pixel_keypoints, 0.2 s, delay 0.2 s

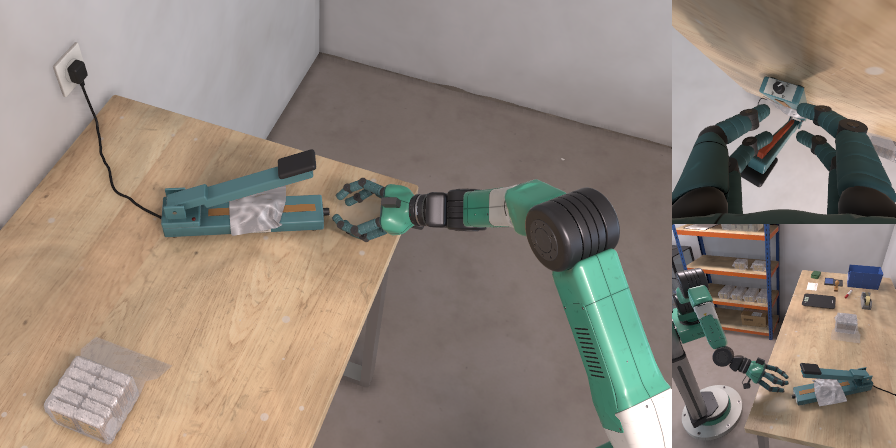R 18 -27 1469, -87 -1 50, -16 95 -26, 29, tips 18 -23 146, 18 22 147, -18 22 146, -18 -22 146. Camera 1214, 2 -61 -79

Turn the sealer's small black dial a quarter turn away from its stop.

R561468518506454511505495513t500499500i500500500m500500500r500500500
